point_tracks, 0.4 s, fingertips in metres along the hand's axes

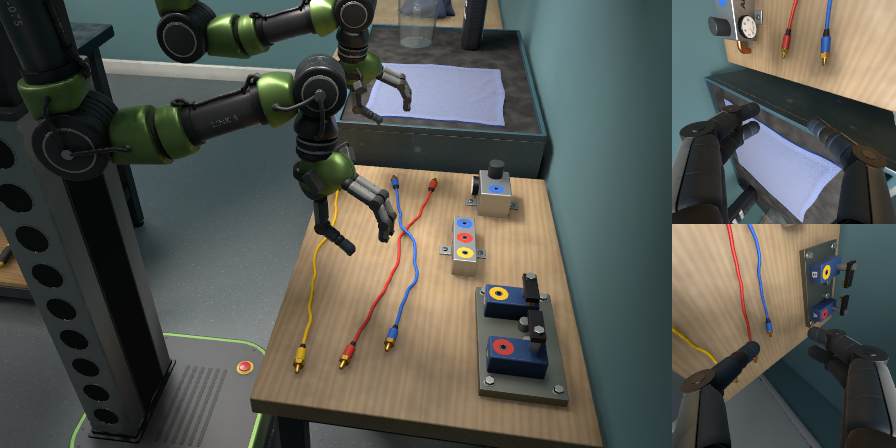R 45 21 866, 54 83 18, 74 -36 -56, 52, tips 0 -36 145, 12 34 146, -12 34 146. L 116 -240 1211, 60 61 52, -79 38 48, 52, tips 0 35 145, 12 -34 147, -12 -34 147. Base. Camera 688, -1 -80 -61
0: (321.9, 169.7, 0.845)
1: (346.7, 244.7, 0.887)
2: (383.8, 228.1, 0.846)
3 thumb: (0.000, -0.036, 0.145)
4 index: (0.012, 0.034, 0.146)
5 middle: (-0.012, 0.034, 0.146)
10: (356.7, 66.5, 1.148)
11: (375.6, 117.0, 1.228)
12: (404.4, 100.8, 1.193)
13 thumb: (0.000, 0.035, 0.145)
14 index: (0.012, -0.034, 0.147)
15 middle: (-0.012, -0.034, 0.147)
base: (0.000, 0.000, 0.000)

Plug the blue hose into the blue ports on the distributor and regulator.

0: (321.2, 173.4, 0.839)
1: (346.1, 248.5, 0.882)
2: (383.6, 232.1, 0.841)
10: (356.4, 67.2, 1.141)
11: (375.5, 117.7, 1.221)
12: (404.5, 101.4, 1.186)
14 index: (0.012, -0.034, 0.146)
15 middle: (-0.012, -0.034, 0.146)
base: (0.008, -0.089, 0.067)
